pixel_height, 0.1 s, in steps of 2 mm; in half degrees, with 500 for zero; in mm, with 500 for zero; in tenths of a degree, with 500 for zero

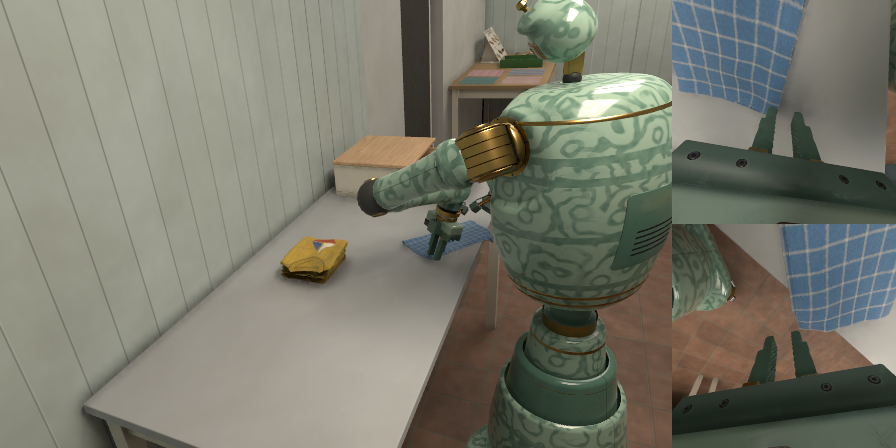R 444 753 1407, 9 97 21, -48 -14 87, 20. L 222 752 1304, -27 96 2, 46 15 -87, 20. Base. Camera 1558, -4 43 90, 100 9 0

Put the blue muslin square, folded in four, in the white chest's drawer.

R502228410500500500500 L437249412498500500500 B500500500
